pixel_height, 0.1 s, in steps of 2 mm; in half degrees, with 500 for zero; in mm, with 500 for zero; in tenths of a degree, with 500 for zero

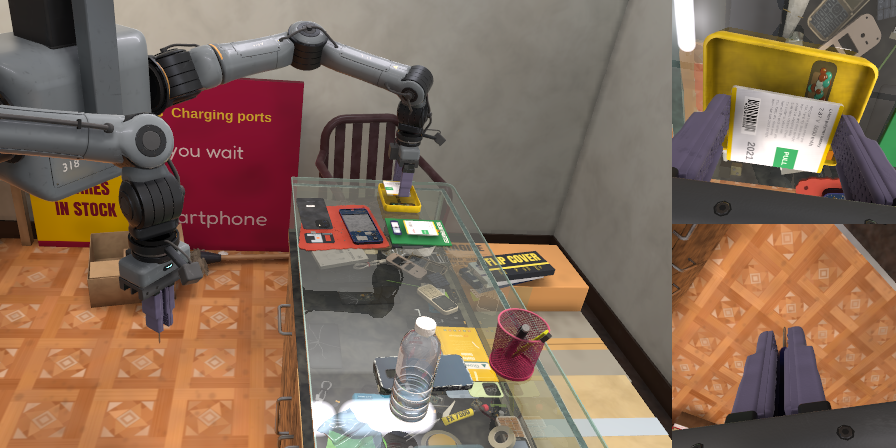R -214 614 730, 0 100 -1, -54 0 -84, 9. L 244 711 1473, 0 100 1, 8 1 -100, 78. Base. Camera 1723, 5 50 87, 100 -9 0

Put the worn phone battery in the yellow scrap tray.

R159318555500500500491 L400187501500499500490 B500500500
